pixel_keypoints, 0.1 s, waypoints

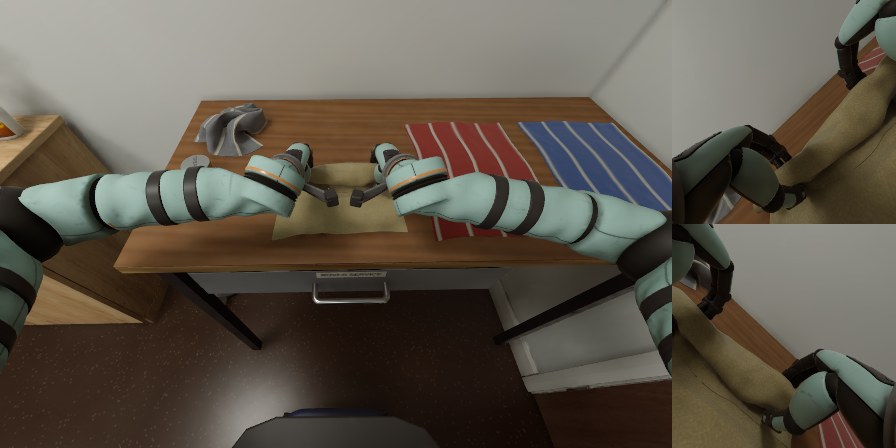R 82 -103 542, -9 23 97, 0 -97 23, 29, tips 12 18 104, 18 61 105, 4 60 105. L -59 -103 541, 9 23 97, 0 97 -23, 29, tips 12 -18 104, 18 -60 105, 3 -61 105. Base. Head 0 39. Camera 525, 0 -59 -81

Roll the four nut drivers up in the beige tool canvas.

R556371494540445481538410495t500497500i500501500m500503500 L455372494469445482471410495t500503501i500497501m500498500 B500500500 E496499
